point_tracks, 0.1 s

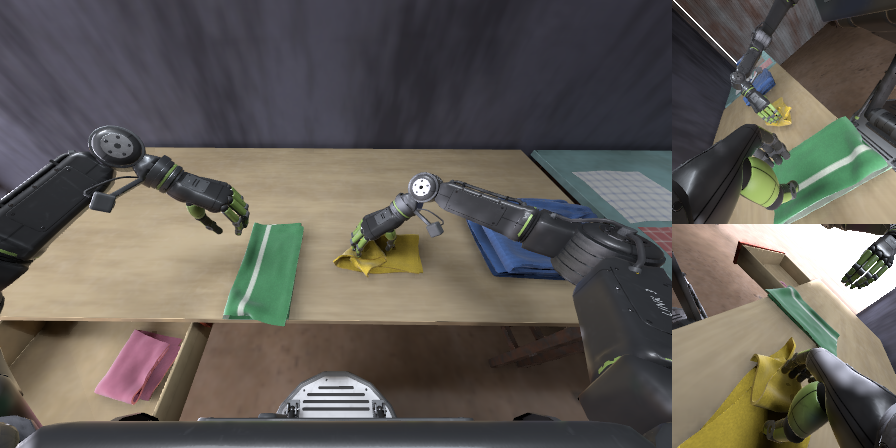R 107 74 636, 1 67 75, -98 14 -11, 71, tips 15 4 124, 21 89 126, 4 90 125, -12 91 122, -28 91 108. L -244 11 506, 7 66 75, -100 4 6, 31, tips 15 -24 124, 21 -70 125, 4 -70 125, -12 -70 121, -28 -72 110. Base. Head 0 49. Camera 1358, 0 -66 -75
0: (378.3, 220.7, 0.546)
1: (387.9, 246.7, 0.641)
2: (356.9, 251.5, 0.631)
3: (0.015, 0.004, 0.124)
4: (0.021, 0.089, 0.126)
5: (0.004, 0.090, 0.125)
6: (-0.012, 0.091, 0.122)
7: (-0.028, 0.091, 0.108)
10: (198.7, 186.8, 0.416)
11: (215.9, 228.5, 0.508)
12: (237.8, 227.6, 0.504)
13: (0.015, -0.024, 0.124)
14: (0.021, -0.070, 0.125)
15: (0.004, -0.070, 0.125)
16: (-0.012, -0.070, 0.121)
17: (-0.028, -0.072, 0.110)
base: (0.000, 0.000, 0.000)
head: (0.000, 0.850)

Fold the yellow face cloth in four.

0: (378.3, 220.7, 0.547)
1: (387.6, 246.8, 0.641)
2: (357.4, 251.5, 0.631)
3: (0.015, 0.007, 0.124)
4: (0.021, 0.088, 0.126)
5: (0.004, 0.087, 0.125)
6: (-0.012, 0.089, 0.122)
7: (-0.028, 0.087, 0.108)
10: (198.8, 186.7, 0.416)
11: (215.9, 228.4, 0.507)
12: (238.0, 227.6, 0.504)
13: (0.015, -0.024, 0.125)
14: (0.020, -0.070, 0.126)
16: (-0.012, -0.070, 0.122)
17: (-0.028, -0.073, 0.110)
